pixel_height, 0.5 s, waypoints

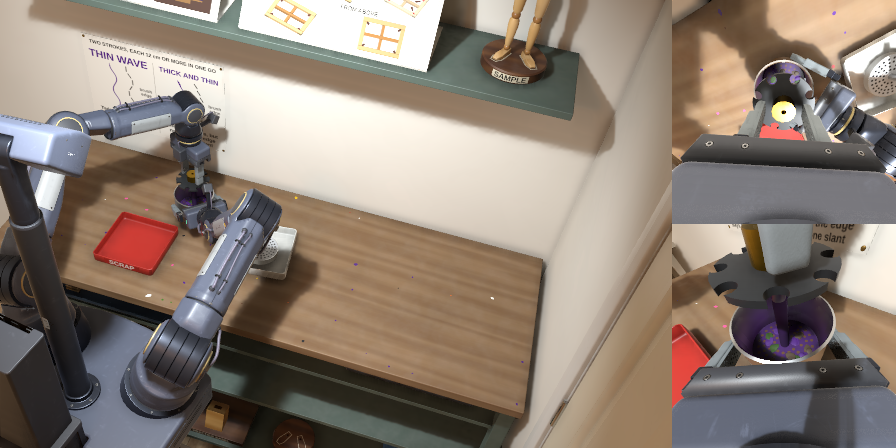R -273 1477 1486, -42 41 81, 89 0 46, 107. L -275 1368 1486, 0 100 0, 72 0 -69, 50. Base. Camera 1520, 6 72 70, 100 -8 0

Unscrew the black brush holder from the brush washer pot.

R194202045500500500490 L191174151500500500460 B500500500
